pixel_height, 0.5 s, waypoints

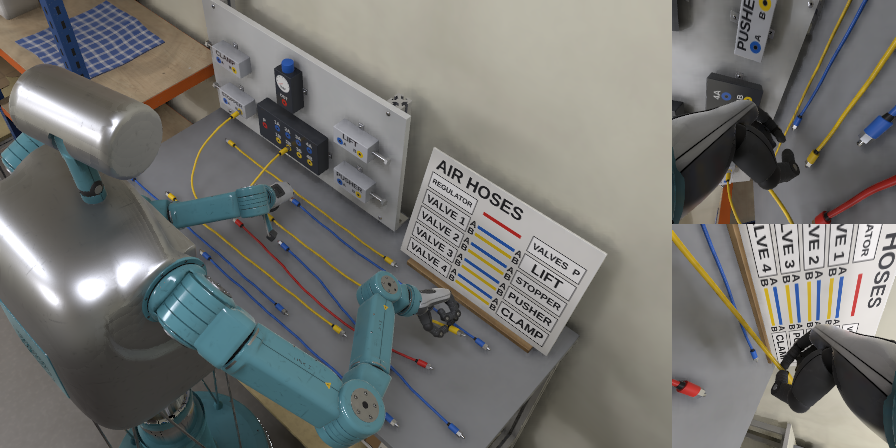R 246 1230 725, 51 76 -41, 68 -7 73, 0, tips 17 37 106, 19 54 108, 7 45 63. L -163 1277 1119, -30 88 37, -70 6 -72, 6, tips 18 -32 107, 18 -62 108, 7 -44 75. Base. Camera 1337, 0 77 64, 100 0 0

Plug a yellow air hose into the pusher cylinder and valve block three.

R451329108500500500500t500504498i500496497m500500500 L273222000501498500501t501499500i500500500m500500500
